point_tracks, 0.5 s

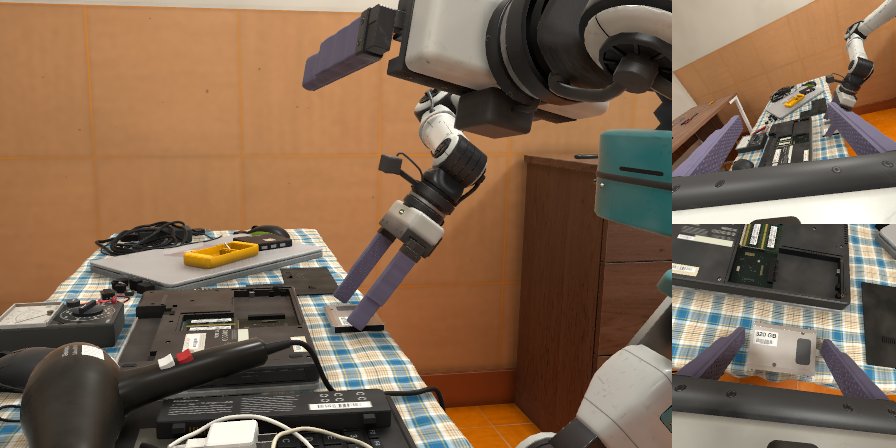R 21 118 918, -60 80 4, -15 -17 97, 114. L 48 -104 511, -37 -3 93, 91 17 37, 128. Camera 293, 0 -99 -17
0: (400.0, 238.2, 0.913)
1: (358.4, 319.0, 0.852)
2: (342.1, 291.7, 0.983)
10: (482.6, 63.8, 0.400)
11: (471.5, 114.6, 0.539)
12: (309.5, 69.6, 0.484)

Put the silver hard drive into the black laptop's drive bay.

0: (400.1, 238.2, 0.913)
1: (357.0, 316.6, 0.862)
2: (343.2, 293.6, 0.973)
10: (482.5, 63.9, 0.400)
11: (471.4, 114.6, 0.539)
12: (309.5, 69.7, 0.484)
